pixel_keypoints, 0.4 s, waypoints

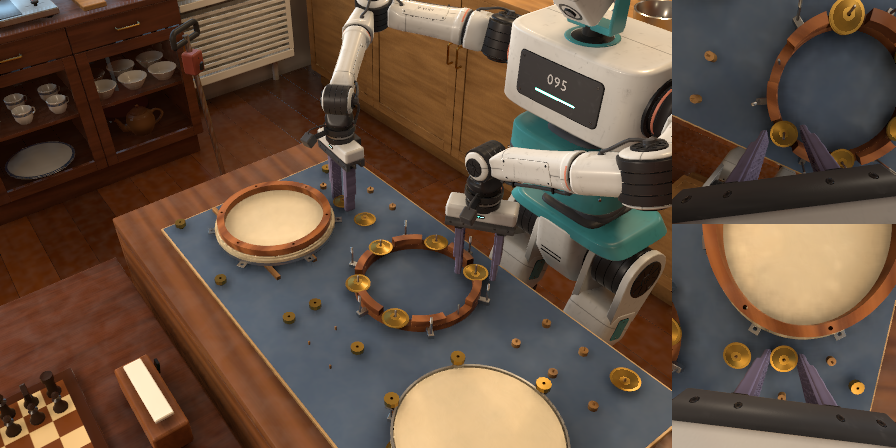R 17 -59 1561, 5 78 62, -50 -52 70, 49. L 281 91 1335, 5 78 62, -94 -17 30, 58. Base. Camera 953, -5 -78 -62

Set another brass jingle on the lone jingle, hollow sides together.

R511372465521448469506430466 L655474463628541467671555463 B500500500
